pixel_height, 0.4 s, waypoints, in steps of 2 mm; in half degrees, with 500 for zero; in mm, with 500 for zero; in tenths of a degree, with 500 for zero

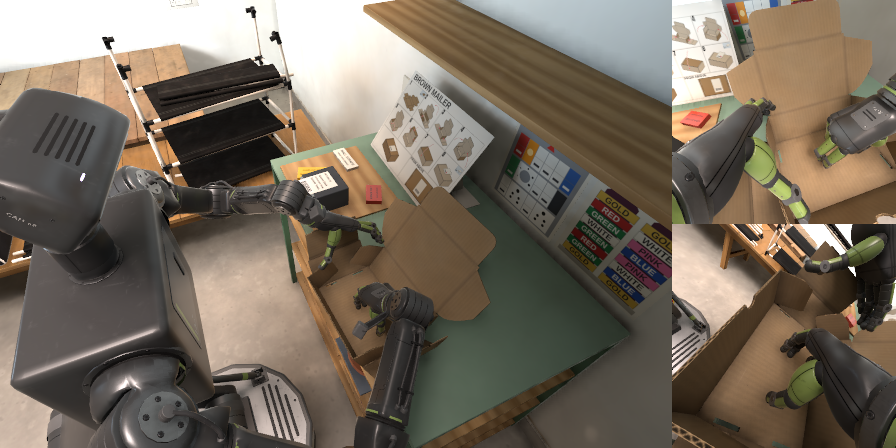R 75 814 436, 0 100 0, -47 0 88, 67, tips 15 6 125, 24 89 126, 6 87 125, -10 41 65, -21 39 58. L 36 726 552, 25 86 -44, -87 0 -49, 96, tips 16 36 107, 21 -129 108, 4 -129 109, -13 -130 105, -30 -124 84. Base. Camera 1611, -1 74 68, 100 1 0

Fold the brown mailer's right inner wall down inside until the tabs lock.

R369319394497500499500t500499500i500499500m500501501r500500499l500500500 L350264429496500506500t500500500i500500500m500500499r500500500l500500499 B500500501
